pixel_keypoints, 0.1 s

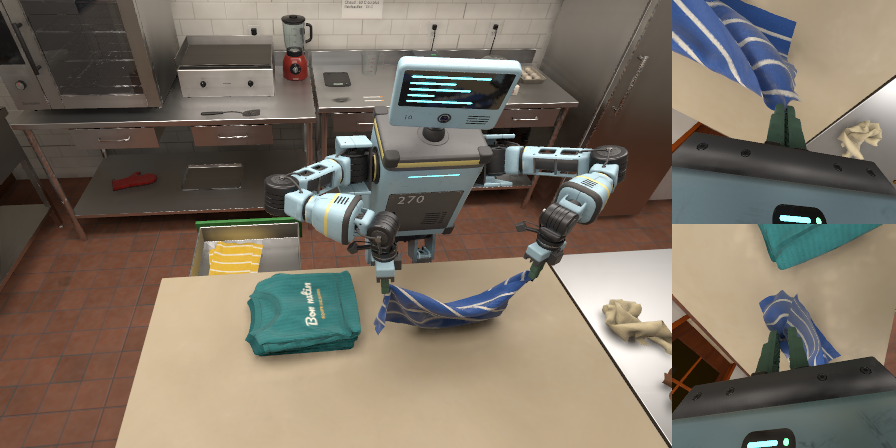R 138 177 1156, 9 79 61, 4 -61 79, 13. L 592 149 1225, -2 78 62, 86 -31 42, 2. Base. Camera 2004, 3 -75 -67

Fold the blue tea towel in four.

R548558500549610501548600495 L710541501698585498695587501 B500500500
